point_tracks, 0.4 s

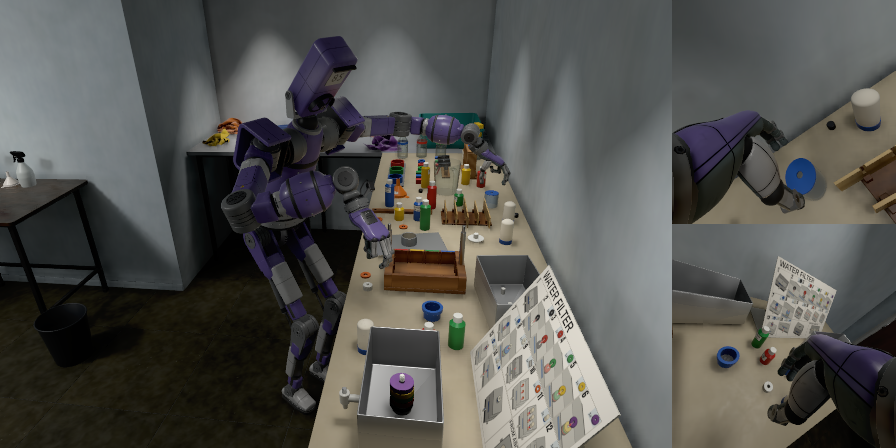R 108 92 1249, 5 90 43, 58 32 -74, 44, tips 15 17 125, 24 76 126, 6 77 125, -10 40 66. L 651 -177 1950, 4 90 42, -98 -4 17, 71, tips 15 -3 124, 24 -89 125, 6 -90 125, -10 -40 66. Base. Camera 818, -4 -90 -43
0: (375.3, 216.6, 1.197)
1: (368.1, 253.2, 1.273)
2: (383.7, 262.3, 1.225)
3: (0.015, 0.017, 0.125)
4: (0.024, 0.076, 0.126)
5: (0.006, 0.077, 0.125)
6: (-0.010, 0.040, 0.066)
10: (494.9, 152.3, 1.899)
11: (480.5, 180.1, 1.958)
12: (503.4, 180.5, 1.942)
13: (0.015, -0.003, 0.124)
14: (0.024, -0.089, 0.125)
15: (0.006, -0.090, 0.125)
16: (-0.010, -0.040, 0.066)
base: (0.000, 0.000, 0.000)

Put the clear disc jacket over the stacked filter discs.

0: (375.3, 216.7, 1.197)
1: (368.0, 253.2, 1.272)
2: (383.7, 262.4, 1.225)
5: (0.006, 0.076, 0.125)
10: (494.5, 155.0, 1.905)
11: (480.3, 182.7, 1.963)
12: (503.0, 183.1, 1.948)
13: (0.015, -0.004, 0.124)
14: (0.024, -0.090, 0.125)
15: (0.006, -0.089, 0.125)
16: (-0.010, -0.041, 0.065)
